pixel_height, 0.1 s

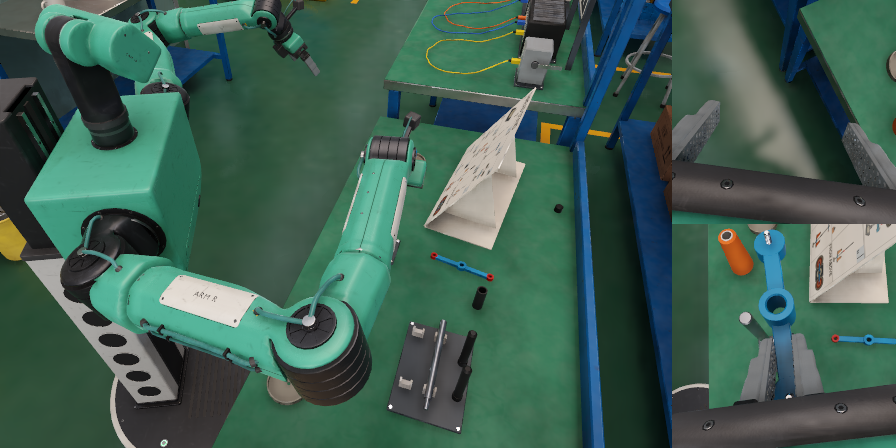R 123 622 749, 20 75 63, 95 -1 -30, 15. L -111 630 1320, 41 86 31, 58 2 -81, 110. Base. Camera 921, -2 71 70, 100 2 0

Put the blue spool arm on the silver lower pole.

R395177293501500500485 L304063291 B500500500
